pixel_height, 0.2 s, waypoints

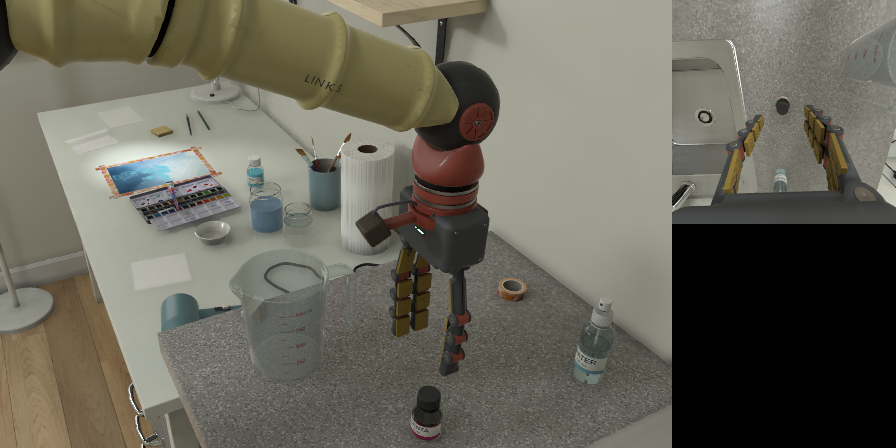R 104 514 591, -1 100 0, -45 0 89, 66. Camera 667, 0 52 85, 100 0 0

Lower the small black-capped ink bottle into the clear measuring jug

R432351131500500499500
